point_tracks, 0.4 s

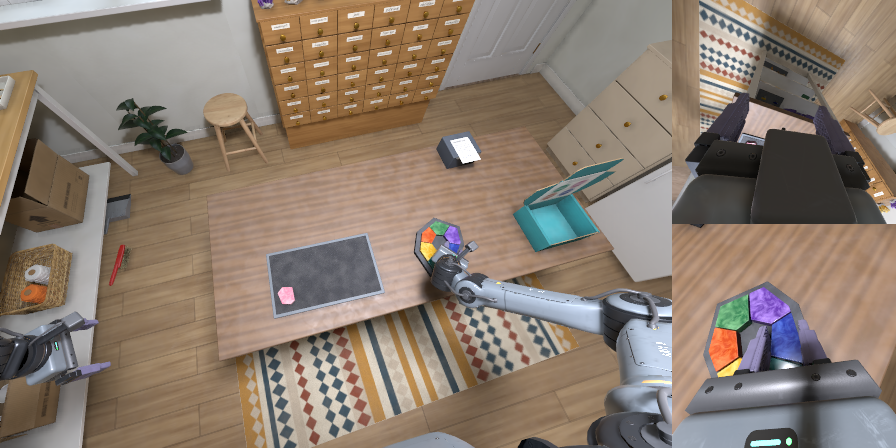R 399 89 904, 46 -26 85, 79 55 -26, 40. L -552 278 602, 3 31 95, -52 -81 28, 94. Head -13 66. Camera 1757, 0 -41 -91
0: (448.1, 262.5, 0.802)
1: (443.5, 243.9, 0.912)
2: (459.5, 254.0, 0.896)
10: (34.6, 353.4, 0.488)
11: (86.6, 322.1, 0.618)
12: (99.8, 369.0, 0.586)
head: (-0.235, 1.151)

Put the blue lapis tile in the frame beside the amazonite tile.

0: (448.0, 262.5, 0.802)
1: (441.5, 242.7, 0.914)
2: (461.4, 255.4, 0.895)
10: (34.7, 353.4, 0.488)
11: (86.7, 322.1, 0.618)
12: (99.9, 368.9, 0.586)
